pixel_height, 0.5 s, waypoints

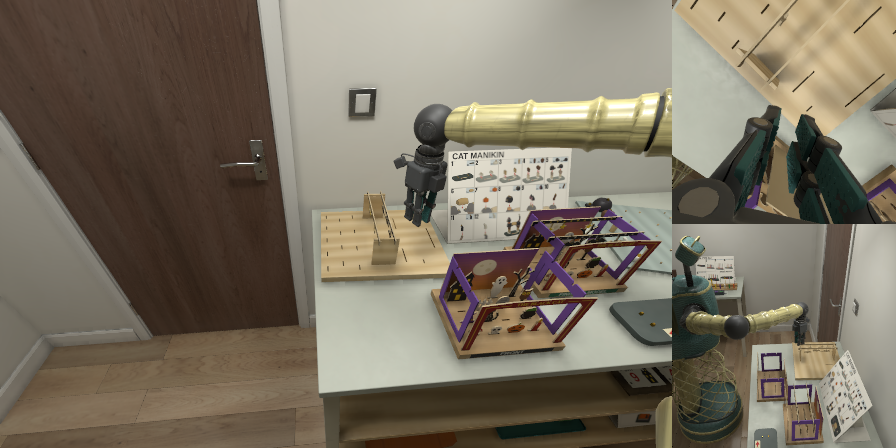R 211 455 624, 1 100 -1, 85 0 52, 19. Base. Camera 671, 0 62 79, 100 0 0

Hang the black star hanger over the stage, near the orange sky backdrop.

R375201175501557501500 B500500500
